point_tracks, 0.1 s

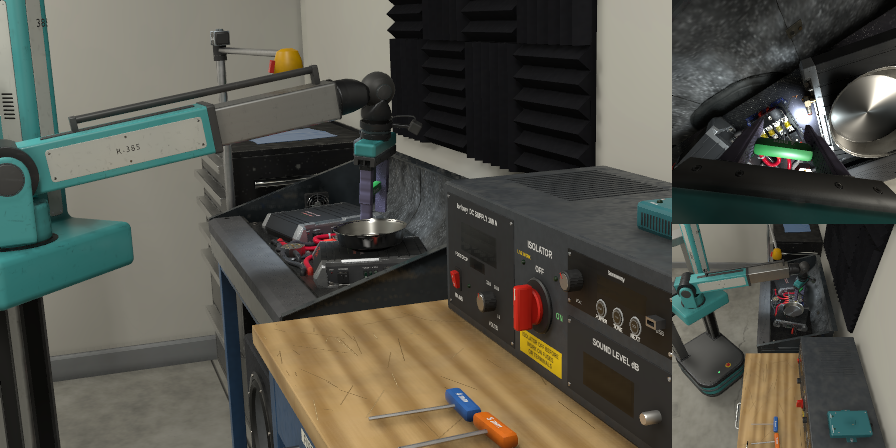R 82 -27 2095, -1 95 33, -40 29 -87, 75. Camera 1340, -5 -98 -22
0: (374.4, 157.2, 2.056)
1: (380.8, 204.7, 2.137)
2: (364.6, 217.0, 2.054)

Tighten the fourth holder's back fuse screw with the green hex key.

0: (372.2, 156.9, 2.060)
1: (379.3, 205.6, 2.133)
2: (364.8, 216.1, 2.058)
